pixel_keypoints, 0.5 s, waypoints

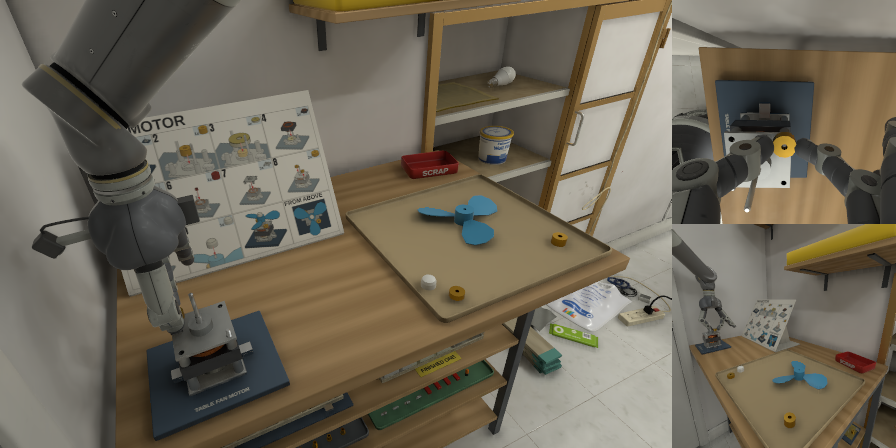R -218 111 541, 5 83 55, -39 -49 78, 20, tips 0 -23 175, 30 107 171, 0 21 178, -30 107 171. Base. Camera 488, -5 -84 -55

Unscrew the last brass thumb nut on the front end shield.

R306512500320639502350609498t500497500i500501500m500502500r500501500 B500500500
